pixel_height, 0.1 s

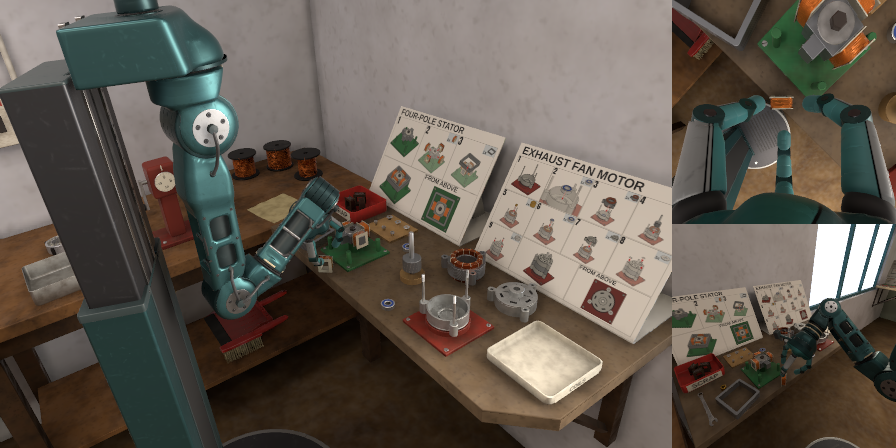R -96 656 1061, 14 93 35, 76 13 -64, 51, tips 0 -34 152, 29 17 152, -29 17 152. Base. Camera 732, -5 49 87, 100 9 0

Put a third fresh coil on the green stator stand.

R322255054491500508499t500500500i500500500m500500500
